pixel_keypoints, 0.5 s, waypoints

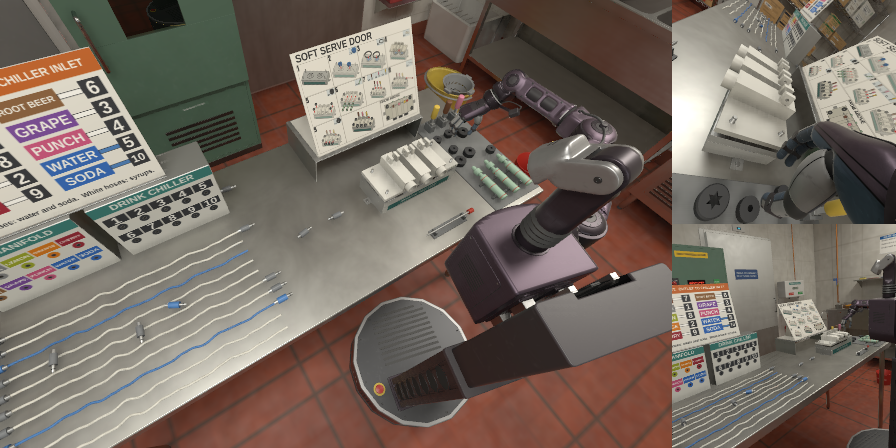R 425 -309 1087, -4 53 85, -100 3 -7, 39, tips 13 14 104, 20 66 105, 5 66 105, -8 34 55, -18 33 50. Base. Camera 1703, 4 -52 -86

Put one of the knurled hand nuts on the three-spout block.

R632335562629376556610376557t500499500i500501500m500501500r500500501l500500500 B500500500
